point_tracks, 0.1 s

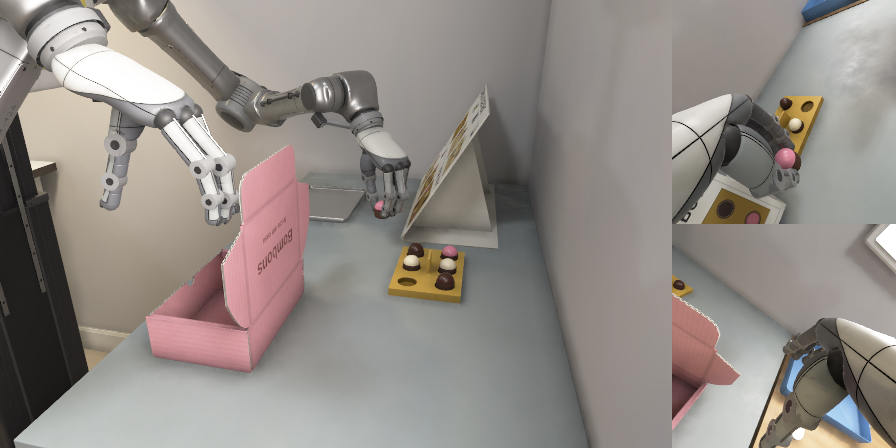R -163 -24 499, 2 93 38, 97 8 -25, 104, tips 9 -10 133, 25 112 135, 7 113 135, -11 113 131. L 87 -32 974, 3 93 35, -56 -28 78, 22, tips 15 -32 134, 25 -70 135, 7 -70 135, -11 -47 60. Base. Camera 431, -2 -93 -38
0: (148.8, 70.4, 0.454)
1: (112.9, 194.1, 0.514)
2: (225.5, 203.3, 0.483)
3: (0.009, -0.010, 0.133)
4: (0.025, 0.112, 0.135)
5: (0.007, 0.113, 0.135)
6: (-0.011, 0.113, 0.131)
10: (380.9, 143.6, 0.931)
11: (374.0, 203.4, 0.990)
12: (388.0, 209.0, 0.957)
13: (0.015, -0.032, 0.134)
14: (0.025, -0.070, 0.135)
15: (0.007, -0.070, 0.135)
16: (-0.011, -0.047, 0.060)
base: (0.000, 0.000, 0.000)

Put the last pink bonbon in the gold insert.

0: (148.8, 70.7, 0.453)
1: (113.0, 194.3, 0.514)
2: (225.6, 203.6, 0.483)
10: (390.4, 151.6, 0.878)
11: (385.5, 215.4, 0.931)
12: (395.2, 219.3, 0.910)
13: (0.016, -0.044, 0.131)
14: (0.025, -0.064, 0.134)
15: (0.007, -0.065, 0.134)
